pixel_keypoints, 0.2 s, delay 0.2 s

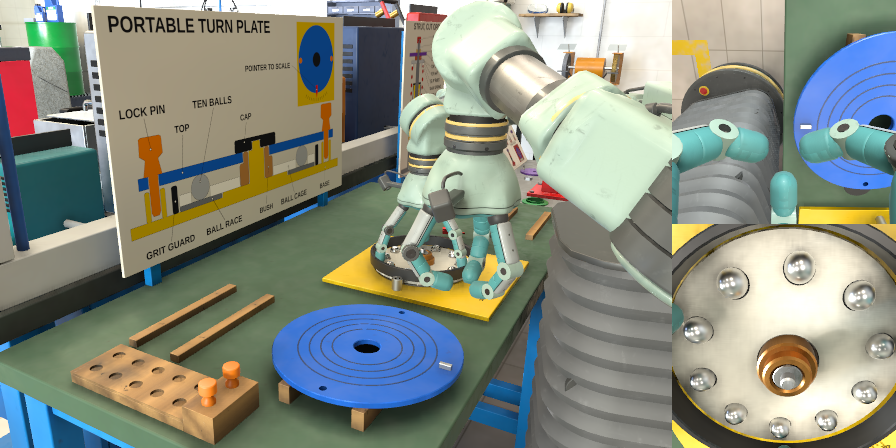R 156 50 1073, 0 95 31, 96 -9 28, 142, tips 0 -79 146, 74 43 144, -74 43 144. L 135 68 615, 0 95 32, -100 0 -1, 24, tips 0 20 132, 17 -10 132, -17 -10 133. Base. Camera 424, 1 -95 -31

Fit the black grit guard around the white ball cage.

R587454503t500496499i512504494m487505492 L634430501607595500644595500t500500500i500500500m500500500 B500500500
